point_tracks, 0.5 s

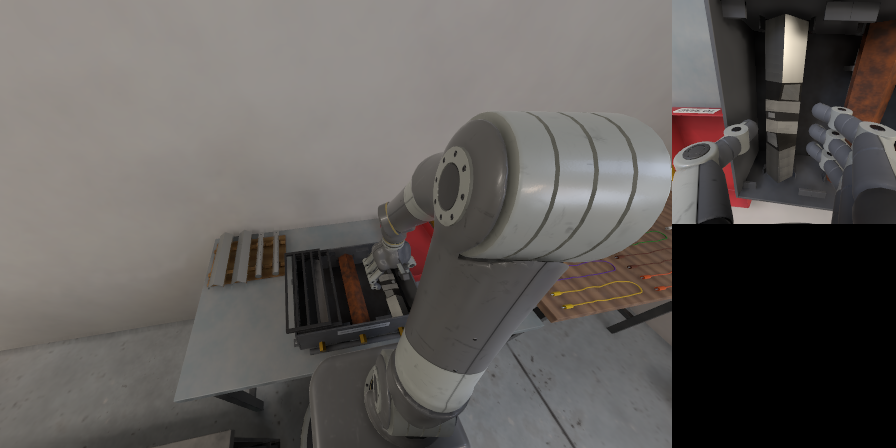R 178 172 762, 9 68 73, -98 19 -5, 70, tips 0 -48 176, 30 45 178, 0 45 178, -30 45 178. Base. Camera 789, 0 -70 -72
0: (390.3, 252.9, 0.675)
1: (400.0, 270.8, 0.765)
2: (374.4, 276.2, 0.760)
3: (0.000, -0.048, 0.176)
4: (0.030, 0.045, 0.178)
5: (0.000, 0.045, 0.178)
6: (-0.030, 0.045, 0.178)
base: (0.000, 0.000, 0.000)

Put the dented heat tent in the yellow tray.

0: (389.2, 256.2, 0.687)
1: (398.9, 273.5, 0.777)
2: (373.8, 278.7, 0.772)
3: (0.000, -0.047, 0.176)
4: (0.030, 0.046, 0.178)
5: (0.000, 0.046, 0.178)
6: (-0.030, 0.046, 0.178)
